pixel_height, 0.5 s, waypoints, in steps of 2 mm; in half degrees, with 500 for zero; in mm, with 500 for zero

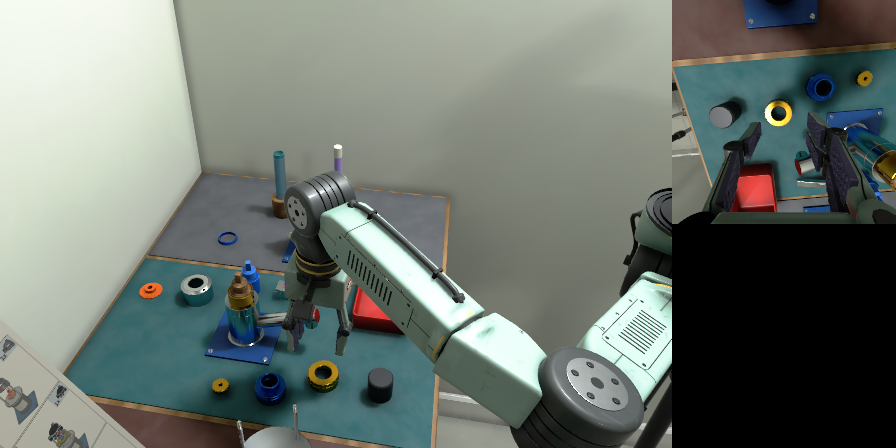R -27 665 585, -3 100 -1, -96 -2 27, 57. Camera 1583, 0 61 79, 100 0 0

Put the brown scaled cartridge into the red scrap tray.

R279291488485578521500
